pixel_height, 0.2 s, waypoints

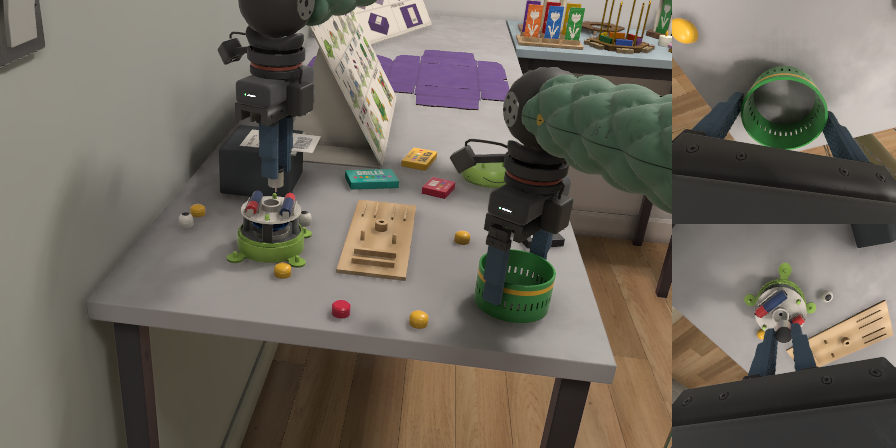R -62 355 868, 1 100 0, 47 0 88, 19. L 235 436 747, 0 100 0, 66 0 75, 96. Camera 474, 2 45 89, 100 -4 0

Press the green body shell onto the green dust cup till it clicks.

R271175105500500501497 L515274038500500500498
